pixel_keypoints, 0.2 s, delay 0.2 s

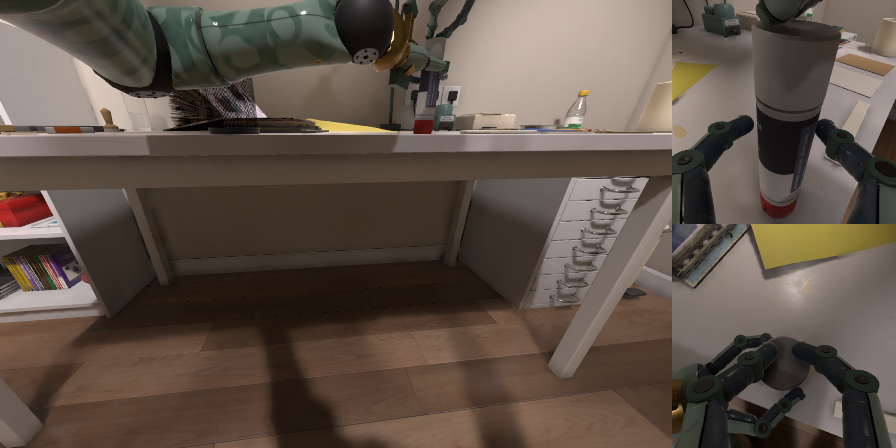R 155 -296 349, -34 39 86, 89 -16 43, 7, tips 0 -9 96, 0 9 96. L 153 -241 369, 71 -13 69, 70 28 -66, 34, tips 0 23 97, 0 -22 97. Head 39 23. Camera 758, 0 -92 -39

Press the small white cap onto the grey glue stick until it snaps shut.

R674097519591220508605227513t500499500i500500501 L552236504607278504576286503t500500500i500499500
